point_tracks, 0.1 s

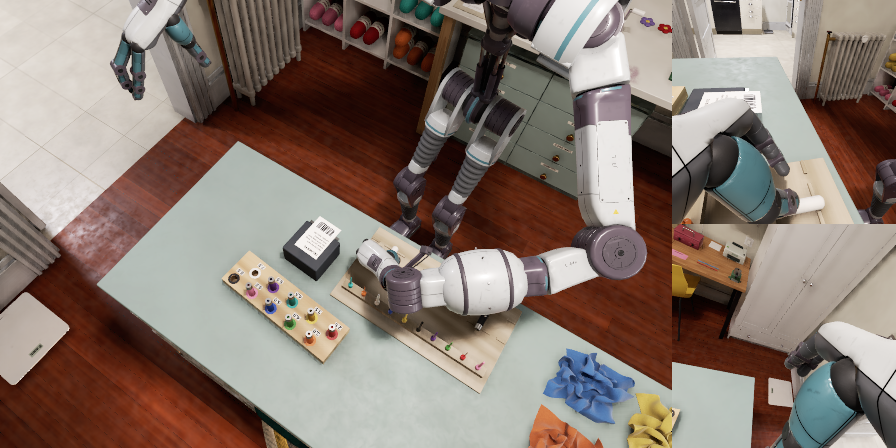R -319 -288 906, -1 48 87, -83 49 -28, 119, tips 21 -13 152, 30 130 154, 6 130 155. L 132 79 1292, 31 1 95, 85 44 -28, 8, tips 21 -38 153, 24 -78 155, 8 -54 93. Base. Camera 1242, 1 -49 -87
0: (147.5, 19.3, 0.801)
1: (201.6, 59.1, 0.925)
2: (134.6, 88.0, 0.886)
3: (0.021, -0.013, 0.152)
4: (0.030, 0.130, 0.154)
5: (0.006, 0.130, 0.155)
10: (373.2, 254.3, 1.178)
11: (387.7, 254.2, 1.288)
12: (378.7, 249.5, 1.296)
13: (0.021, -0.038, 0.153)
14: (0.024, -0.078, 0.155)
15: (0.008, -0.054, 0.093)
base: (0.000, 0.000, 0.000)

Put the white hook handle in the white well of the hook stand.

0: (147.4, 19.5, 0.801)
1: (201.5, 59.1, 0.925)
2: (134.5, 88.1, 0.887)
10: (376.2, 258.4, 1.192)
11: (390.8, 257.5, 1.302)
12: (381.7, 252.7, 1.310)
13: (0.021, -0.037, 0.154)
14: (0.023, -0.078, 0.155)
15: (0.008, -0.054, 0.092)
